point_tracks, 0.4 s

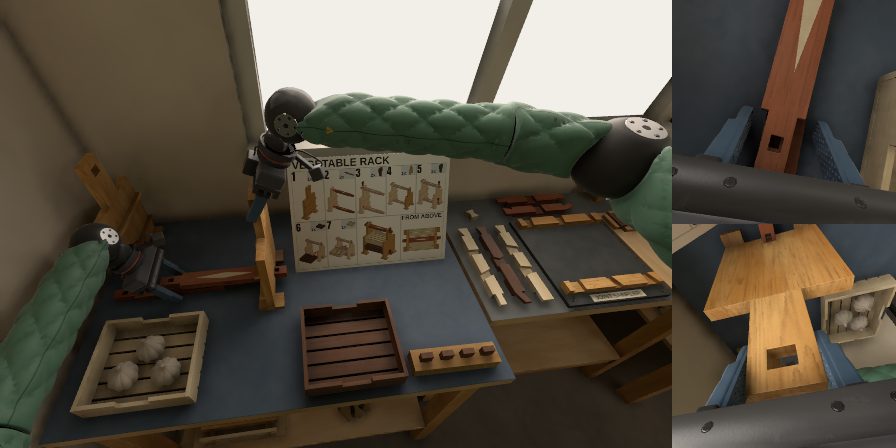R -168 -40 643, -46 66 60, 14 72 -68, 60. L -399 156 798, 47 55 69, 18 71 -68, 62. Camera 711, 2 -69 -72
0: (272.6, 157.2, 0.571)
1: (253.6, 190.6, 0.671)
2: (251.9, 217.1, 0.616)
10: (134.0, 262.6, 0.715)
11: (174.4, 298.7, 0.770)
12: (179.7, 271.4, 0.826)

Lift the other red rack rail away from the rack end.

0: (272.6, 157.8, 0.571)
1: (253.4, 192.5, 0.667)
2: (252.0, 215.7, 0.620)
10: (134.7, 263.1, 0.715)
11: (176.3, 292.0, 0.785)
12: (179.0, 277.9, 0.813)
